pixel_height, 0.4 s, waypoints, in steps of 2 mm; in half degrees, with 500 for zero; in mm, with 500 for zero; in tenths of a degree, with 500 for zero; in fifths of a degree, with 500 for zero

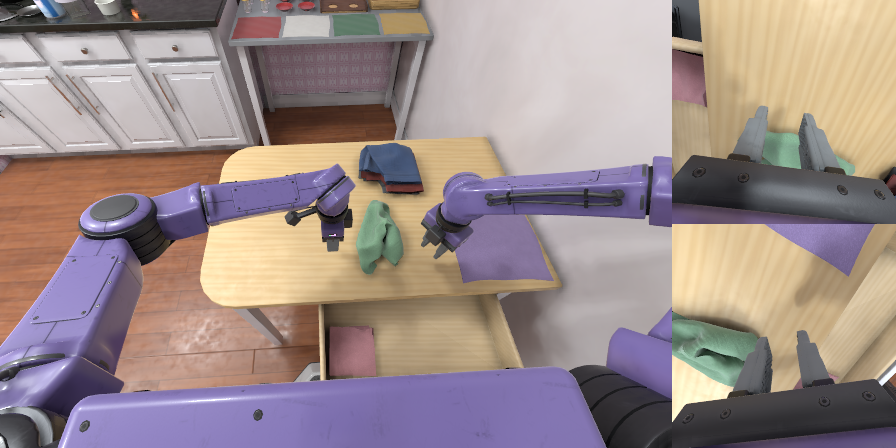R 244 620 319, -1 100 0, 61 0 -79, 31. L -9 626 345, 0 100 0, -5 0 100, 38. Base. Head -3 58. Camera 1523, 0 85 53, 100 0 0

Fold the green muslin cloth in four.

R432246451500500500500 L365256433500500500495 B500500500
